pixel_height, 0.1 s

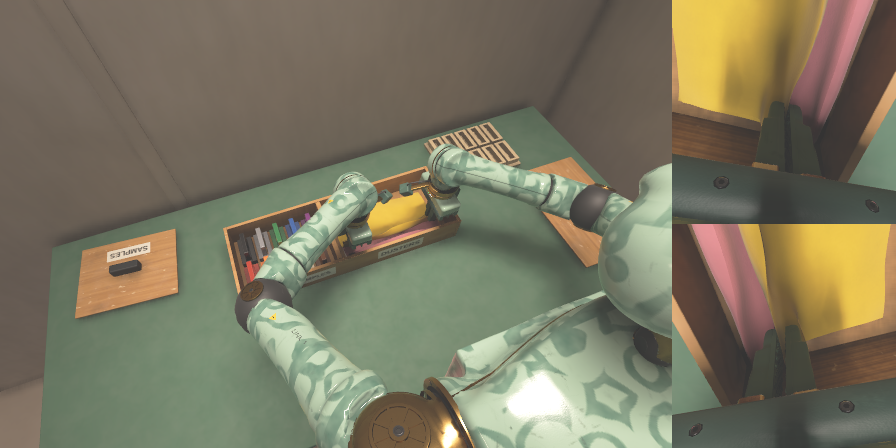R 210 820 553, -2 100 9, -34 -9 94, 5. L 8 823 481, -3 100 6, 33 7 -94, 2. Base. Camera 870, -3 84 54, 100 4 0

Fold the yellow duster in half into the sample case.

R430213049500500500508 L351240047500500500510 B500500500
